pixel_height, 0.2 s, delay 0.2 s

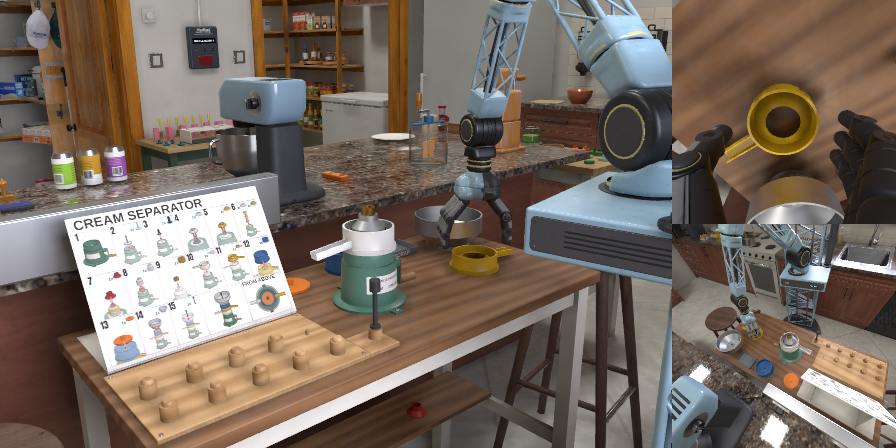R 346 500 1569, -2 100 0, -100 -2 -1, 139, tips 0 -82 176, 30 80 178, 0 80 178, -30 80 178. Base. Camera 573, -1 28 96, 100 3 0

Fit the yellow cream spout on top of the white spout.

R473248041500500500499t500500500i500499500m500500500r500500500 B500500500
